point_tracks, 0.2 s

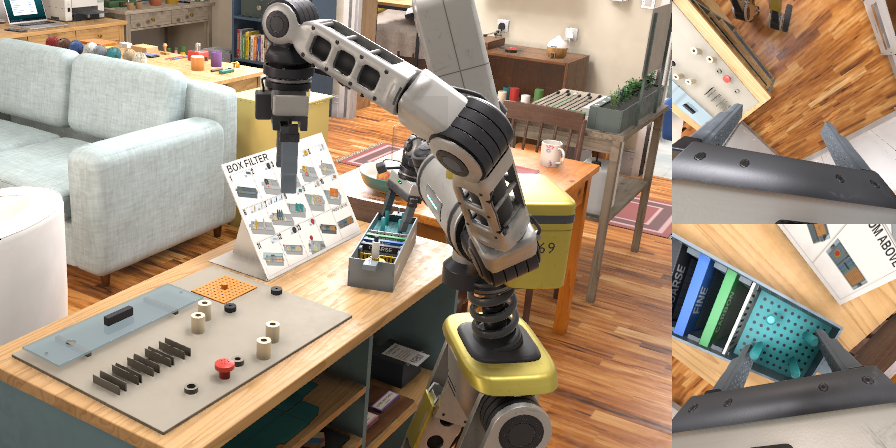R 156 -12 2295, -29 90 34, -43 -44 79, 85. L -71 -75 1222, -5 93 35, 11 36 -93, 110. Base. Camera 878, 5 -93 -35
0: (407.9, 177.2, 2.255)
1: (403.5, 227.1, 2.254)
2: (384.4, 210.0, 2.337)
10: (287.5, 86.3, 1.179)
11: (287.9, 184.6, 1.161)
12: (282.3, 157.1, 1.282)
base: (0.000, 0.000, 0.000)

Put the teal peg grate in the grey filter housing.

0: (407.8, 179.4, 2.257)
1: (402.4, 228.4, 2.259)
2: (385.0, 212.8, 2.335)
